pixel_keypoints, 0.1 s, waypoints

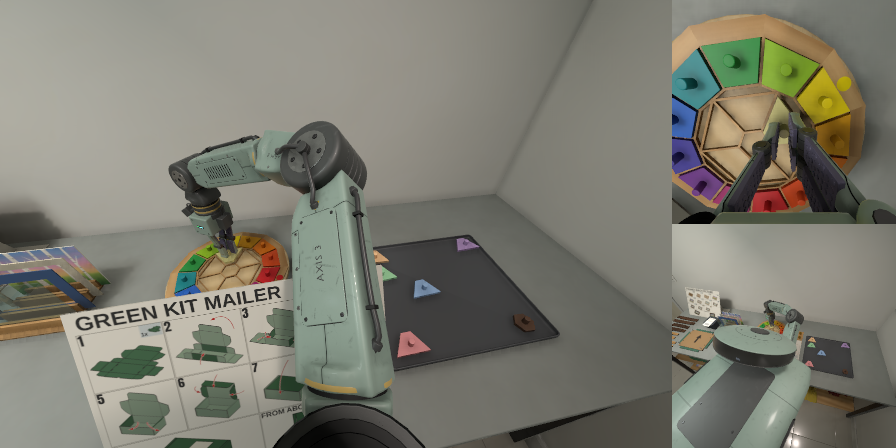R -316 74 683, 0 77 64, 31 -61 73, 11. Base. Camera 1341, 0 -77 -64

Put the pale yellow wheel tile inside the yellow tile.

R378491506389542512393535500 B500500500
